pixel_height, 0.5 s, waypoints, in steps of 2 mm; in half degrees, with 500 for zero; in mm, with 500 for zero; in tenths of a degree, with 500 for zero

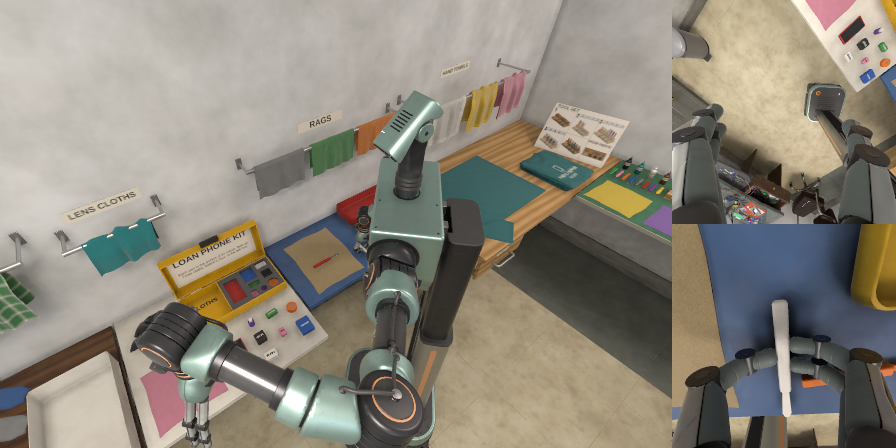R 102 1289 1169, 1 100 0, 81 -1 59, 10, tips 0 -14 129, 12 12 130, -12 12 130. L -244 676 245, 0 100 0, 18 0 98, 126, tips 0 75 145, 12 -74 147, -12 -74 147. Base. Camera 2072, -2 69 73, 100 3 0

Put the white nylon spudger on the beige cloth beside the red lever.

R361246405500491500490t500503498i500499500m500499500 L217396698 B500500500
